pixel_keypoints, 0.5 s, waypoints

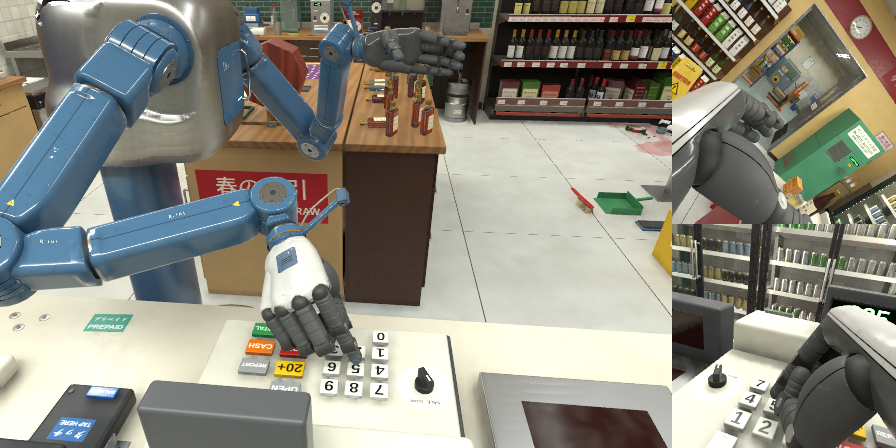R 22 189 692, 50 87 6, -10 13 -99, 0, tips 30 62 114, 24 69 177, 9 62 106, -14 57 94, -32 55 85. L 214 -395 1077, 38 51 -77, -92 22 -32, 136, tips 21 15 175, 30 -148 177, 6 -149 178, -18 -150 173, -40 -147 146. Camera 682, -1 -87 -50

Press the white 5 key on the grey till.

R457492438500600440499606438t501500500i500499500m500500500r500500500l500500500 L565227501561248501619237501
